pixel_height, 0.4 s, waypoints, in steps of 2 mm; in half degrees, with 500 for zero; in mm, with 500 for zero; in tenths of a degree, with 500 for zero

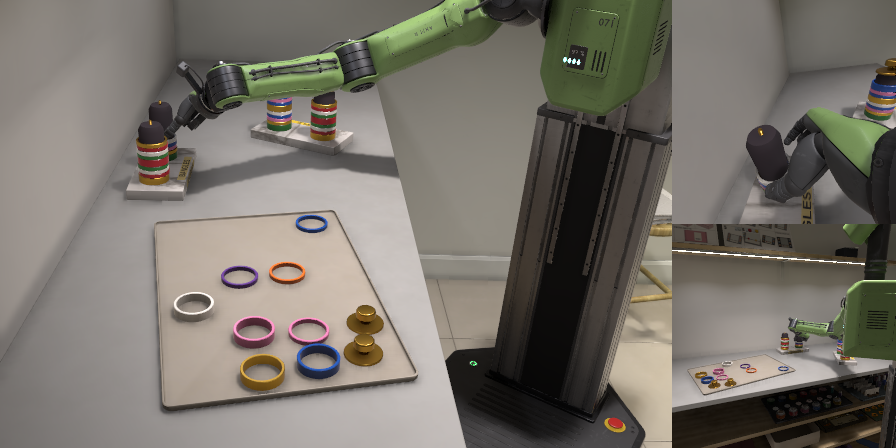R -320 564 1456, -67 74 5, 7 0 100, 44, tips 16 6 125, 15 87 126, 6 44 73, -10 40 65. Base. Camera 1450, 2 47 88, 100 -5 0

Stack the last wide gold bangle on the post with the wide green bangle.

R185119456504509492499t500500500i500500500m500500500 B500500500
